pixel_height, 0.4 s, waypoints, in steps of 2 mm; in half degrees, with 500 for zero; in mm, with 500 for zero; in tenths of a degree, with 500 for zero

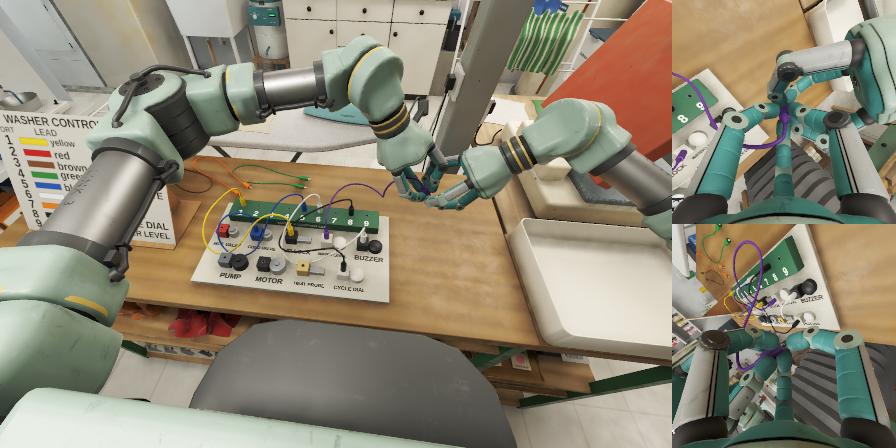R 180 394 380, -70 71 8, 25 35 -90, 11, tips 0 -15 132, 11 5 132, -11 7 132. L 168 366 382, 52 85 -5, 85 -53 -9, 12, tips 0 14 147, 11 -8 148, -12 -7 147. Base. Camera 1408, 0 78 63, 100 0 0

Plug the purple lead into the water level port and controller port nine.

R425198507500500500489t500505497i499499500m506493494 L423188521500500500503t500474485i469519474m531519475 B500500500
